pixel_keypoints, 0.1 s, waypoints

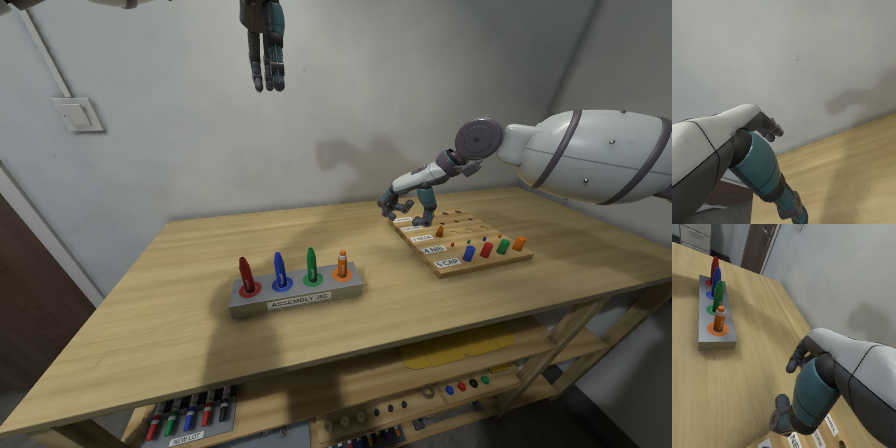R 183 -4 606, -1 86 51, -87 -25 42, 25, tips 24 27 134, 25 89 135, 8 54 93. L -136 -298 469, 0 86 52, 41 47 -78, 119, tips 22 14 152, 30 -130 154, 6 -130 154. Base. Camera 1263, 0 -86 -52

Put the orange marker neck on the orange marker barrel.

R589433555588495550572490549t500500500i500500500m500500500 L425172501 B500500500
